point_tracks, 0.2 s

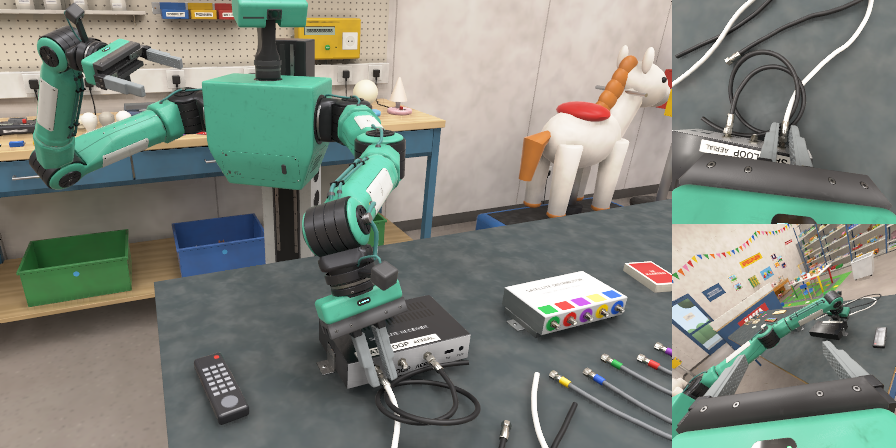R -332 -277 921, 94 30 -18, -34 63 -70, 110. L 61 203 673, 29 95 6, -92 30 -25, 16. Camera 492, 1 -92 -40
0: (102.1, 59.0, 0.943)
1: (176.4, 60.5, 0.966)
2: (135.0, 90.1, 0.875)
10: (354.4, 288.6, 0.665)
11: (368.1, 376.9, 0.668)
12: (391.5, 367.1, 0.677)

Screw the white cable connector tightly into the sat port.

0: (101.6, 59.1, 0.943)
1: (175.9, 60.6, 0.966)
2: (134.4, 90.1, 0.875)
10: (342.8, 292.3, 0.664)
11: (368.8, 377.1, 0.669)
12: (387.9, 366.9, 0.675)
